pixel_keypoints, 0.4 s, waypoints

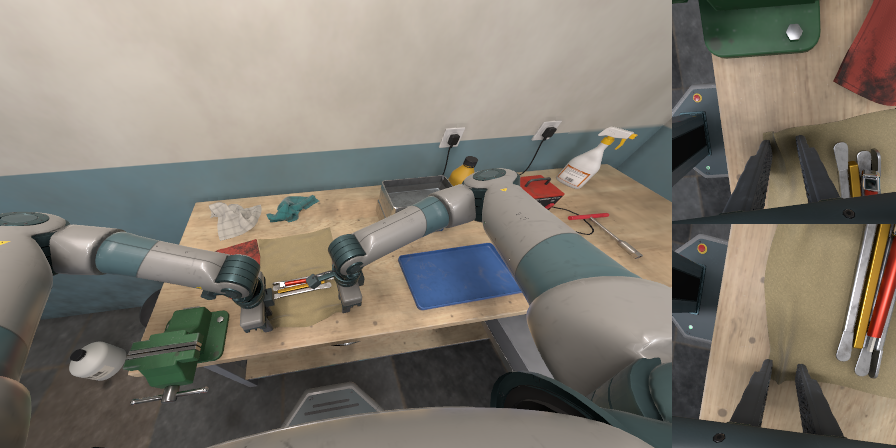R 25 238 678, 0 67 75, -23 -73 65, 31. L -197 277 643, 0 67 74, -22 -73 65, 33. Base. Head -8 48. Camera 1578, 0 -67 -75

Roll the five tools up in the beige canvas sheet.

R507585511508623514505604505 L420613513431628506431650515
